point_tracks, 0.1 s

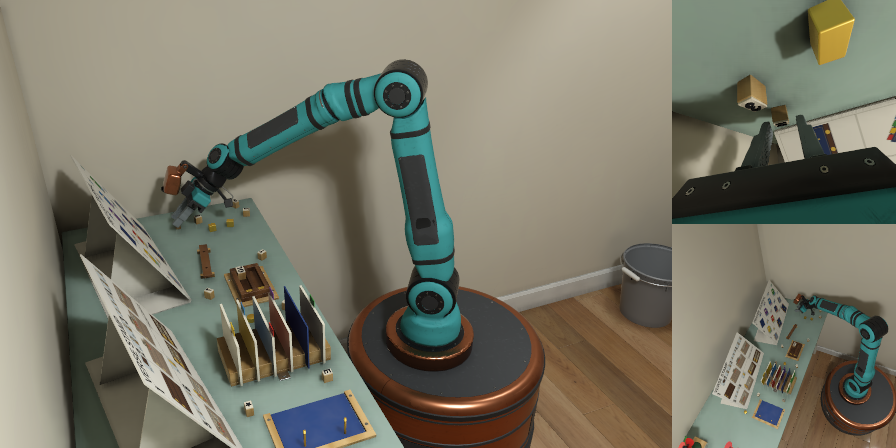R -459 -14 1882, -66 72 19, 28 48 -83, 34. Camera 960, -1 -86 -50
0: (201.9, 187.6, 1.859)
1: (175.3, 213.8, 1.904)
2: (176.8, 222.6, 1.859)

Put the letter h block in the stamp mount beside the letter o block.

0: (201.6, 187.6, 1.857)
1: (175.0, 213.6, 1.904)
2: (176.3, 222.5, 1.859)
